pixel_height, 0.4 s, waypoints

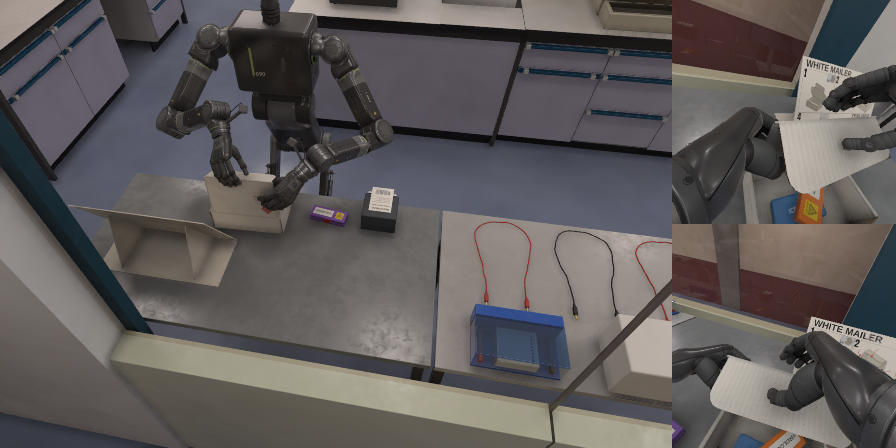R -317 994 1052, 44 84 -32, -20 -26 -95, 50, tips 17 15 125, 21 79 126, 4 80 125, -12 80 122, -27 81 109. L -254 1066 1035, -80 57 16, 20 1 98, 13, tips 16 -33 124, 23 -60 126, 4 -61 125, -12 -62 122, -28 -61 110. Base. Camera 1236, -1 76 65, 100 2 0

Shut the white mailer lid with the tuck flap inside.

R240176241499500500497t497504499i500500500m500500500l500500500 L274194172500500499553t500531499i499469496m500472499r501471498l499475499 B500500500
